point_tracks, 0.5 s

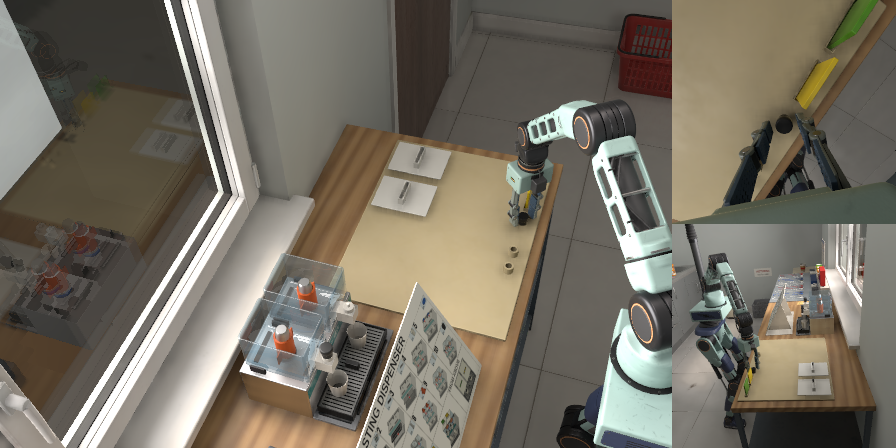R 483 -25 2019, 8 66 75, 91 -36 21, 43. Base. Camera 1583, -8 -66 -75
0: (527.3, 180.8, 1.929)
1: (512.1, 217.7, 2.012)
2: (533.1, 209.0, 2.026)
base: (0.000, 0.000, 0.000)

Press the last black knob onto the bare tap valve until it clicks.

0: (527.4, 180.9, 1.929)
1: (519.3, 214.7, 2.017)
2: (526.0, 211.9, 2.021)
